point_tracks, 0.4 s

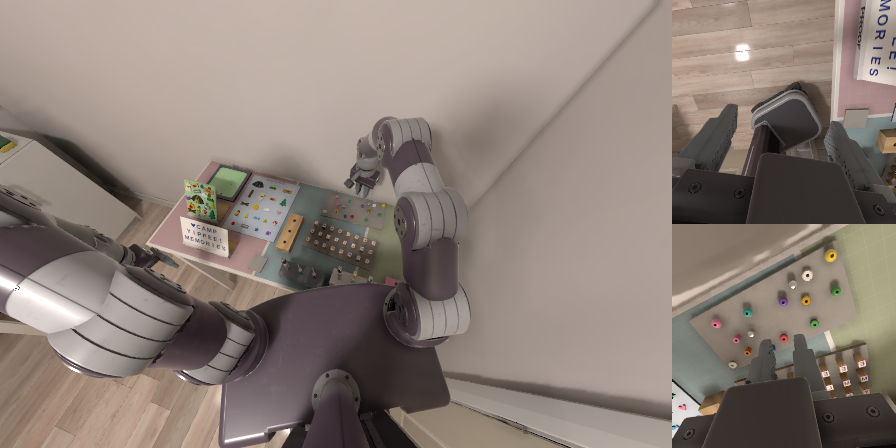R 102 -123 906, 0 49 87, 85 46 -26, 22. L -488 149 635, -1 49 87, 56 -72 41, 94. Base. Camera 862, 0 -49 -87
0: (364.5, 170.0, 0.802)
1: (356.5, 189.1, 0.912)
2: (366.0, 193.6, 0.901)
10: (120.7, 262.9, 0.531)
11: (173.2, 261.3, 0.659)
12: (136.7, 295.7, 0.612)
base: (0.000, 0.000, 0.000)

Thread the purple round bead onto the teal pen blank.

0: (365.7, 180.9, 0.873)
1: (358.1, 197.2, 0.983)
2: (367.0, 201.4, 0.972)
10: (120.6, 263.0, 0.531)
11: (173.2, 261.5, 0.659)
12: (136.6, 295.8, 0.612)
